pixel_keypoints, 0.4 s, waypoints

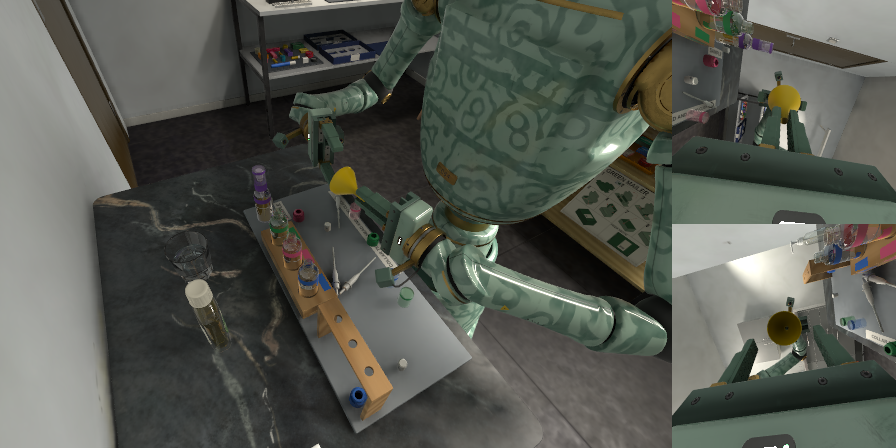R -2 -112 639, 30 72 -63, -6 67 74, 78. L 49 -47 584, -65 -58 48, 5 -67 -74, 11. Base. Camera 607, 6 -67 -74

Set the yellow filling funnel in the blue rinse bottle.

R485371477503391473501453476 L579521500527451503526466497 B500500500
